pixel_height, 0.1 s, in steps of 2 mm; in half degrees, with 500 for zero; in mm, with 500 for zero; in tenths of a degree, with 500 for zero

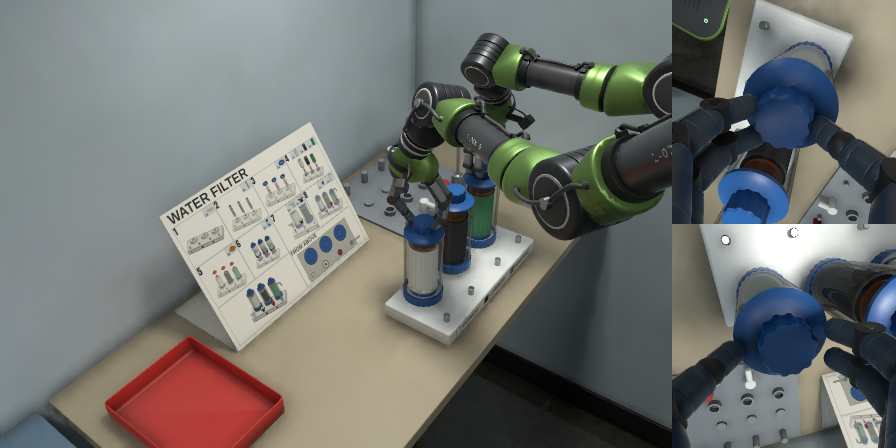R 255 752 1171, -13 98 -16, -63 -21 -75, 55, tips 0 -37 145, 12 35 146, -12 35 146. L 115 754 1004, 17 98 -9, -89 20 42, 31, tips 0 25 144, 12 -25 147, -12 -21 146. Base. Camera 1774, -4 60 80, 100 6 0

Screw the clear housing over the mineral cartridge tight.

R483164512500500500501t500500500i500500500m500500500 L422219510500502499485t500481494i500519493m500513495 B500500500
